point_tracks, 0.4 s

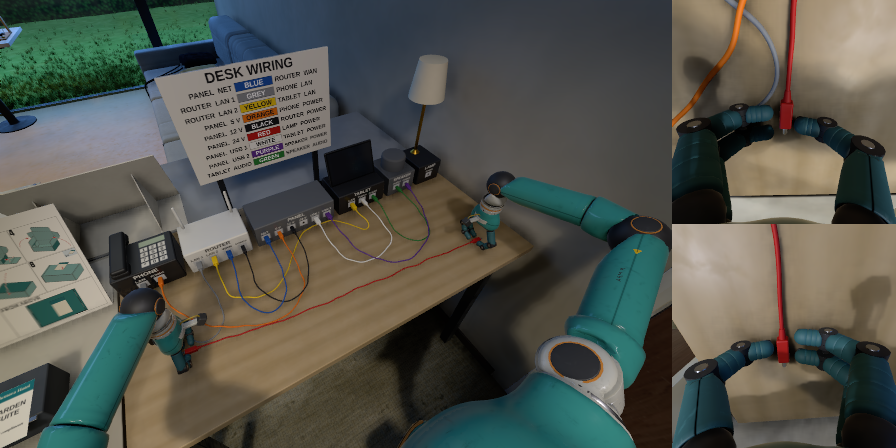R 453 57 977, 2 70 72, -39 -65 65, 20, tips 0 -19 130, 12 18 131, -12 18 131. L -369 320 746, 1 69 73, 39 66 -64, 20, tips 0 19 129, 12 -19 130, -12 -18 130. Base. Camera 754, -1 -69 -72
0: (485.9, 213.9, 0.891)
1: (477.7, 244.7, 0.964)
2: (469.2, 236.2, 0.990)
3: (0.000, -0.019, 0.130)
4: (0.012, 0.018, 0.131)
5: (-0.012, 0.018, 0.131)
10: (166.9, 331.0, 0.659)
11: (187.9, 359.0, 0.733)
12: (186.7, 344.0, 0.758)
13: (0.000, 0.019, 0.129)
14: (0.012, -0.019, 0.130)
15: (-0.012, -0.018, 0.130)
base: (0.000, 0.000, 0.000)

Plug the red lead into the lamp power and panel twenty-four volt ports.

0: (485.5, 214.7, 0.894)
1: (477.4, 245.3, 0.966)
2: (468.9, 236.7, 0.993)
10: (174.3, 328.3, 0.661)
11: (194.5, 356.7, 0.735)
12: (193.1, 341.8, 0.761)
14: (0.012, -0.019, 0.131)
